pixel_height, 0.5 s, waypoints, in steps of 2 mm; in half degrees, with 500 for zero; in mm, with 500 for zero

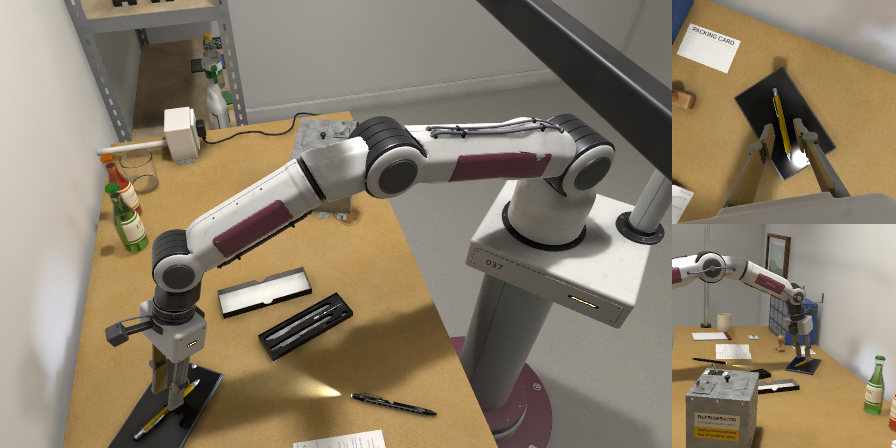R -306 813 412, -23 94 -25, -75 -1 66, 34. Camera 1629, -1 71 71, 100 2 0

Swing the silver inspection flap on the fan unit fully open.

R216283449504532488500
